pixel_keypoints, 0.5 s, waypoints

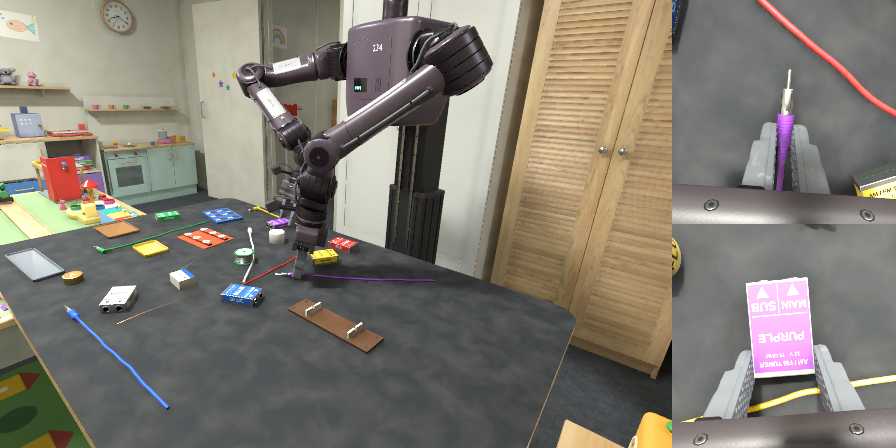R -156 -12 1168, -30 95 11, -63 -28 72, 44. L -87 108 841, -24 91 33, 1 -33 94, 11. Base. Camera 402, 3 -94 -33

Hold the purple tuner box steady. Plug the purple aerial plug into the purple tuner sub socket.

R457437514457494515443489499 L470433463461508461459513473 B500500500
